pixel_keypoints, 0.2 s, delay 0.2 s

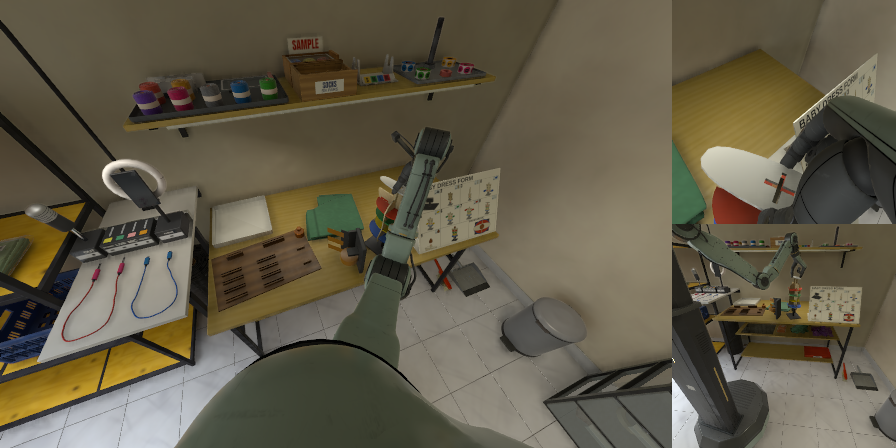R 232 -130 793, -35 52 78, 74 -36 57, 29, tips 19 23 149, 20 89 150, 8 54 76, -14 51 68. Base. Head -11 48. Camera 1663, 0 -67 -74

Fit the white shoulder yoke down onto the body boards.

R586409501561447507567443496t503534491i505466490m500500500r500500500 B500500500
